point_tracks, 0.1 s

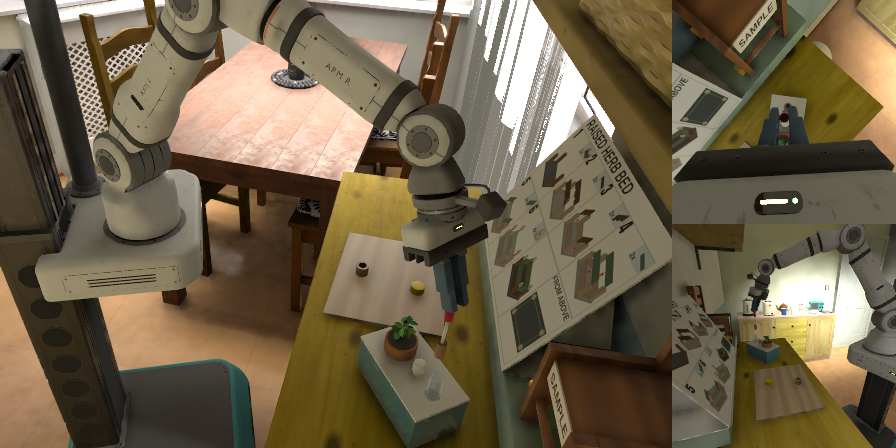R 160 101 710, 19 94 28, -80 32 -52, 12. Camera 761, 6 -81 -58
0: (441.6, 214.1, 0.676)
1: (461.4, 293.6, 0.718)
2: (445.4, 302.8, 0.702)

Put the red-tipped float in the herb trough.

0: (441.7, 229.9, 0.679)
1: (460.5, 308.9, 0.720)
2: (446.2, 317.2, 0.706)
